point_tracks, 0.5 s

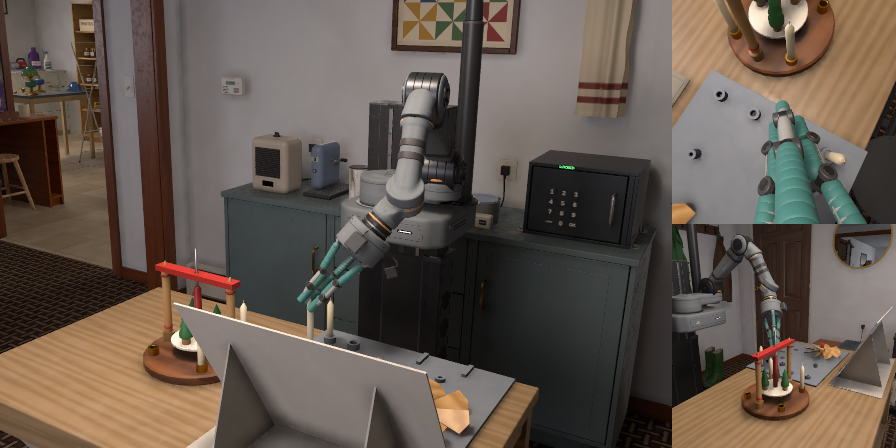R -56 161 1424, -67 74 9, -52 -54 66, 16. Base. Camera 675, 2 -96 -27
0: (346.6, 257.9, 1.414)
1: (312.4, 305.9, 1.412)
2: (303.8, 295.2, 1.436)
base: (0.000, 0.000, 0.000)

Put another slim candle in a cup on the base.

0: (301.4, 227.5, 1.425)
1: (266.1, 273.2, 1.430)
2: (260.9, 265.7, 1.448)
